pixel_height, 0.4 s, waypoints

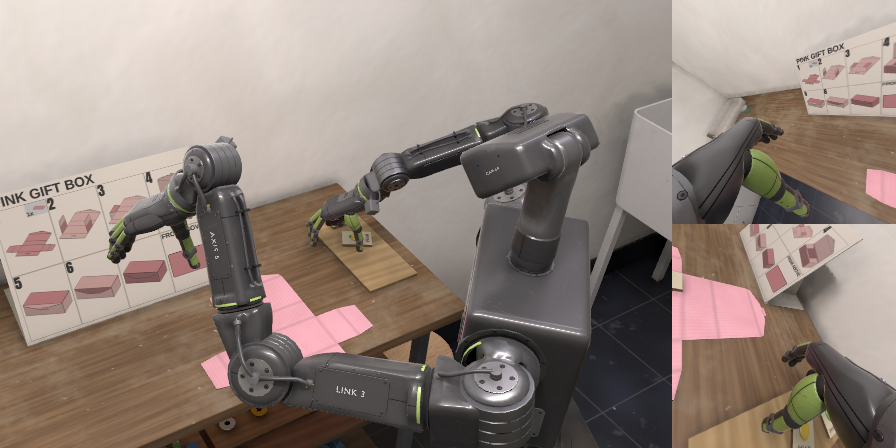R 57 1097 1398, 1 100 -2, -97 2 23, 87, tips 15 -4 124, 23 97 126, 6 98 125, -10 40 66, -21 39 60. L -240 810 983, 0 100 0, 97 0 -24, 96, tips 15 12 123, 21 -106 124, 4 -106 125, -13 -107 122, -28 -104 102. Base. Camera 1166, 3 60 80, 100 -5 0

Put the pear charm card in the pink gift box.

R357220065501468501501t500500499i500501500m500500500r500500500l500500500 L158254355500500500500 B500500500
